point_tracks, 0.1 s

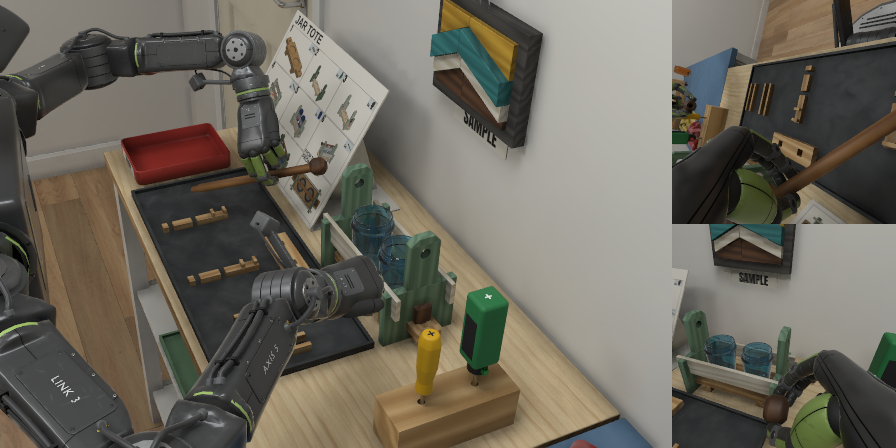R 10 96 1170, -10 33 94, 90 -38 23, 24, tips 14 27 124, 23 67 125, 7 65 125, -10 43 56, -22 42 51. L -118 -90 1504, 36 68 64, 13 -71 69, 10, tips 15 -33 124, 24 -58 126, 7 -59 125, -10 -42 56, -22 -41 51. Base. Camera 916, 2 -82 -57
0: (352.4, 267.7, 1.057)
1: (328.2, 297.8, 1.165)
2: (355.9, 285.3, 1.175)
3: (0.014, 0.027, 0.124)
4: (0.023, 0.067, 0.125)
5: (0.007, 0.065, 0.125)
6: (-0.010, 0.043, 0.056)
7: (-0.022, 0.042, 0.051)
10: (241.1, 122.1, 1.427)
11: (271.1, 167.1, 1.515)
12: (268.0, 178.5, 1.494)
13: (0.015, -0.033, 0.124)
14: (0.024, -0.058, 0.126)
15: (0.007, -0.059, 0.125)
16: (-0.010, -0.042, 0.056)
17: (-0.022, -0.041, 0.051)
base: (0.000, 0.000, 0.000)

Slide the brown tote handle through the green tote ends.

0: (352.4, 267.7, 1.057)
1: (333.1, 295.5, 1.167)
2: (351.1, 287.4, 1.173)
3: (0.016, 0.039, 0.121)
4: (0.022, 0.057, 0.123)
5: (0.007, 0.062, 0.125)
10: (242.5, 119.7, 1.429)
11: (271.4, 166.6, 1.513)
12: (271.0, 173.7, 1.499)
13: (0.017, -0.052, 0.117)
14: (0.022, -0.047, 0.121)
15: (0.005, -0.051, 0.121)
16: (-0.011, -0.042, 0.057)
17: (-0.021, -0.041, 0.051)
